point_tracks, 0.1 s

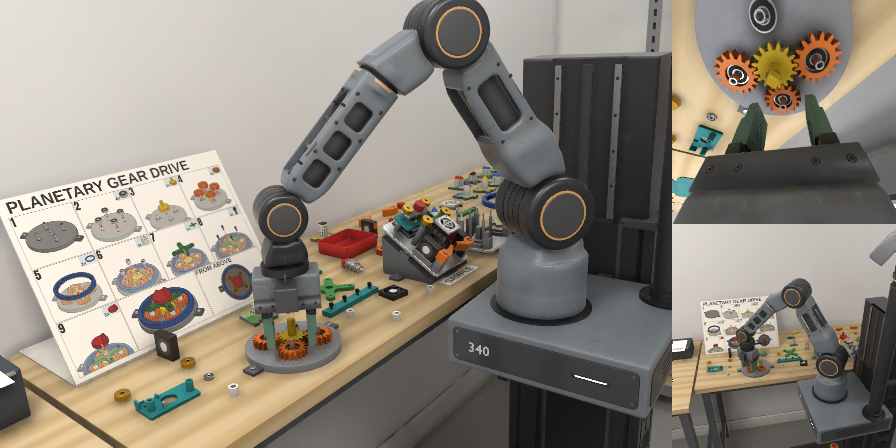R -66 165 957, 6 95 29, 100 -8 5, 49. Base. Camera 482, -7 -95 -29
0: (283.3, 258.1, 0.921)
1: (267.3, 336.0, 0.955)
2: (313.5, 331.8, 0.958)
base: (0.000, 0.000, 0.000)

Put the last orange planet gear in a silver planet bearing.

0: (280.7, 233.9, 0.910)
1: (264.6, 313.6, 0.944)
2: (311.4, 309.3, 0.947)
